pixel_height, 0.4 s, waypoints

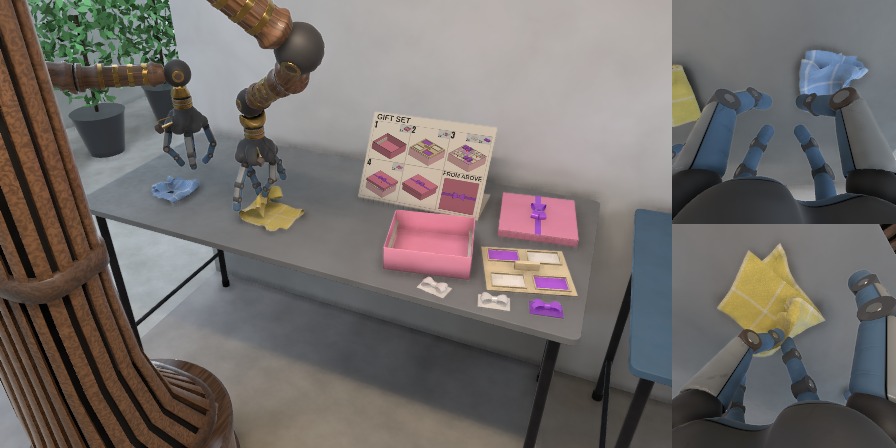R -255 773 1492, 1 100 -1, -86 1 52, 0, tips 0 -13 181, 115 0 177, 0 5 182, -115 0 177. L -488 720 1621, 0 100 0, -97 0 -23, 54, tips 0 37 179, 37 0 179, 0 -37 179, -36 0 178. Base. Camera 858, -1 52 86, 100 3 0

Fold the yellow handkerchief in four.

R278201061500500500500t500531479i501500500m500455466r500500500 L192159138500500500499i500500500m500499500r500500500 B500500500
